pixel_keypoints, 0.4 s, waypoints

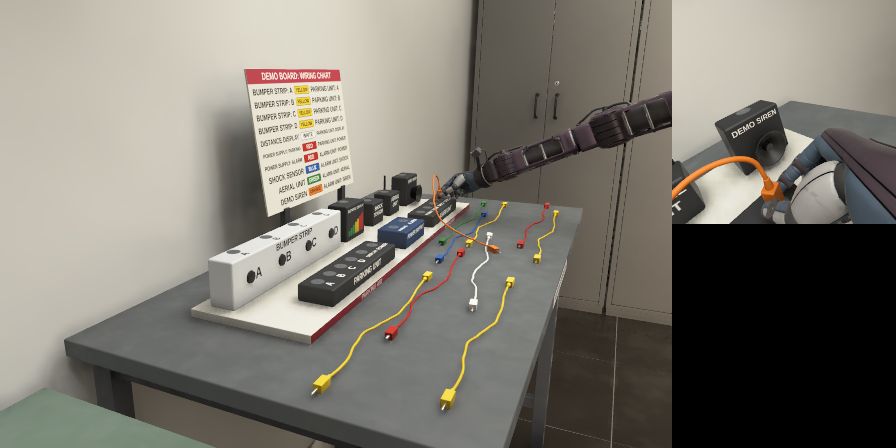R 295 -84 1595, -81 57 9, -6 -24 97, 2, tips 14 27 104, 14 46 105, 5 38 53, -8 35 48, -18 35 43. Base. Camera 396, -1 -97 -26

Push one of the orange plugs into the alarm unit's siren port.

R638422501603459503602458498t504532484i507469481m500500500r499501499l500499500 B500500500
